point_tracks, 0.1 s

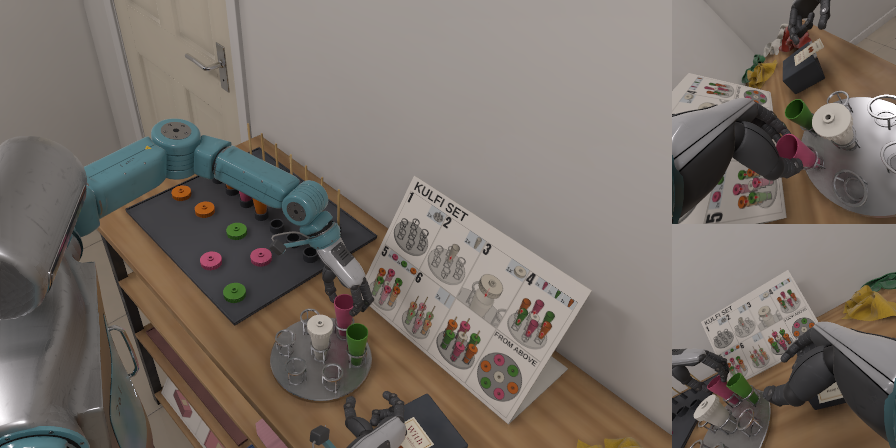R 57 294 1079, -19 -36 91, 98 -12 15, 29, tips 15 16 124, 15 77 125, 6 43 74. L 17 156 1278, 0 75 66, -80 -40 45, 35, tips 15 -22 124, 21 -72 125, 4 -71 125. Base. Camera 1083, 1 -74 -67
0: (387.9, 448.1, 0.970)
1: (354.9, 401.6, 1.075)
2: (383.5, 396.8, 1.083)
3: (0.015, 0.016, 0.124)
4: (0.015, 0.077, 0.125)
5: (0.006, 0.043, 0.074)
10: (344.3, 258.8, 1.199)
11: (332.5, 295.9, 1.290)
12: (354.8, 308.3, 1.266)
13: (0.015, -0.022, 0.124)
14: (0.021, -0.072, 0.125)
15: (0.004, -0.071, 0.125)
base: (0.000, 0.000, 0.000)

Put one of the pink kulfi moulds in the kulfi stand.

0: (387.8, 448.1, 0.969)
1: (354.8, 401.6, 1.075)
2: (383.4, 396.8, 1.083)
3: (0.016, 0.017, 0.124)
5: (0.006, 0.044, 0.073)
10: (344.3, 260.3, 1.201)
11: (335.4, 298.8, 1.290)
12: (351.7, 308.0, 1.272)
13: (0.016, -0.035, 0.121)
14: (0.020, -0.063, 0.123)
15: (0.005, -0.065, 0.124)
